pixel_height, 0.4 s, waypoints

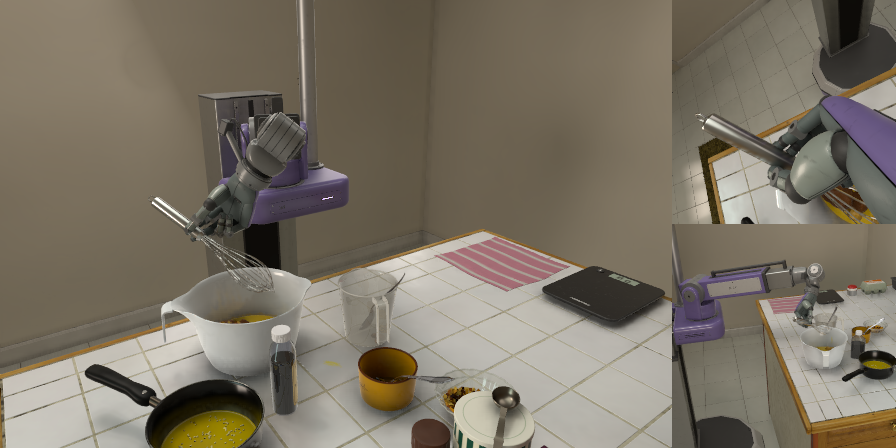R -258 310 820, -73 47 -50, -8 67 74, 12, tips 14 34 122, 23 62 123, 6 61 122, -8 29 64, -17 31 57. Camera 537, 0 35 94, 100 1 0

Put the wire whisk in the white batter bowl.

R199259172509502506488t503521491i498490497m500491496r500500499l501499502
